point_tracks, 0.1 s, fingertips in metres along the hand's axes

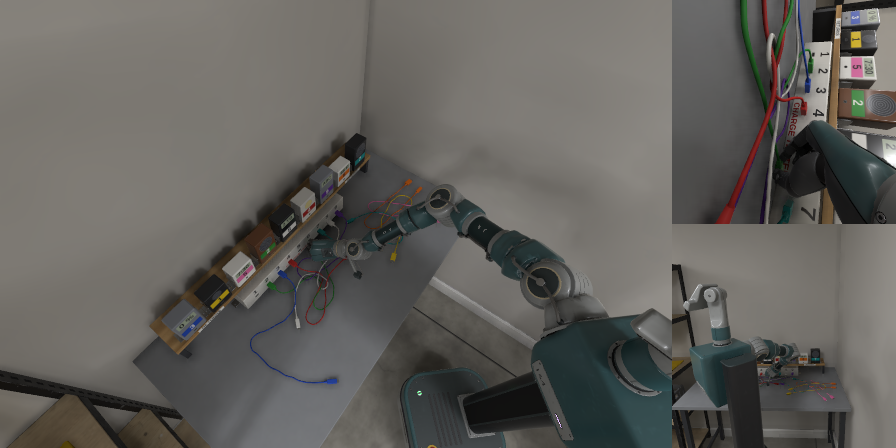R -78 88 1267, -32 -22 92, -91 33 -24, 1, tips 15 34 124, 16 58 126, 7 43 73, -10 40 65, -21 39 59. Base. Camera 1119, 0 -55 -83
0: (323.6, 256.4, 1.157)
1: (317.0, 245.5, 1.270)
2: (311.8, 247.4, 1.265)
3 thumb: (0.015, 0.034, 0.124)
4 index: (0.016, 0.058, 0.126)
5 middle: (0.007, 0.043, 0.073)
6 ring: (-0.010, 0.040, 0.065)
7 little: (-0.021, 0.039, 0.059)
base: (0.000, 0.000, 0.000)

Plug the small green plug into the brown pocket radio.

0: (323.9, 256.6, 1.159)
1: (317.3, 245.8, 1.273)
2: (312.3, 247.7, 1.268)
3 thumb: (0.017, 0.050, 0.119)
4 index: (0.020, 0.037, 0.118)
5 middle: (0.007, 0.043, 0.070)
6 ring: (-0.010, 0.040, 0.062)
7 little: (-0.020, 0.039, 0.056)
